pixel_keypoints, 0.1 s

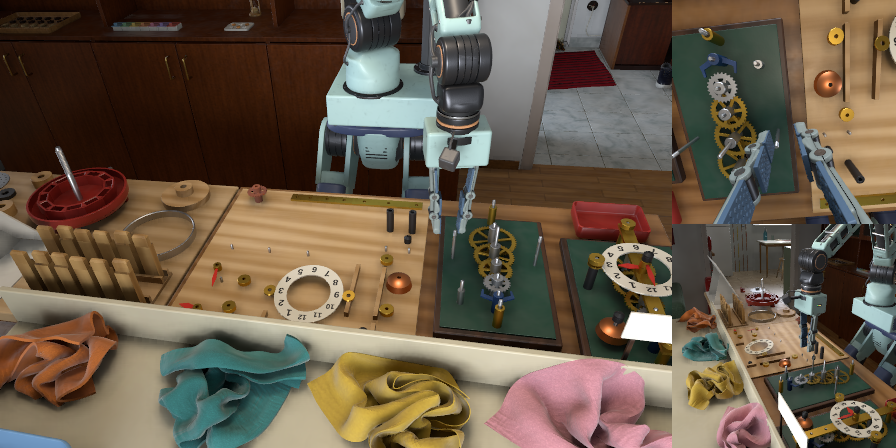R 195 -7 893, 7 79 60, -100 3 7, 29. Base. Camera 681, -6 -79 -61

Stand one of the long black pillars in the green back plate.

R599384551609471549581472548 B500500500
